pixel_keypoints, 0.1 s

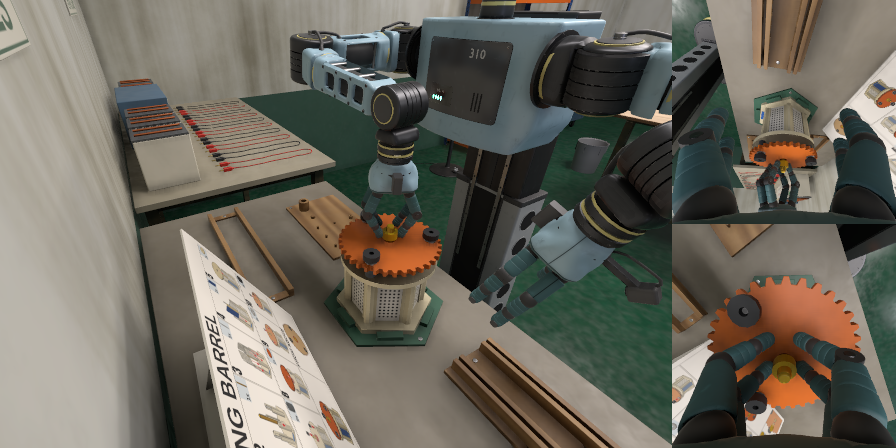R 100 2 645, 1 84 54, 100 -1 -1, 18, tips 19 -17 131, 19 17 131, -19 20 131, -19 -19 132. L 246 82 468, -26 59 76, -76 35 -54, 112, tips 19 66 131, 19 -66 131, -19 -66 131, -19 66 131. Base. Camera 538, -1 -84 -54

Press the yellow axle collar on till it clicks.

R557414503540502501563501501t500500500i500500500m500494498r500506498 L747513500t500499500i500500500m500500500r500500500 B500500500
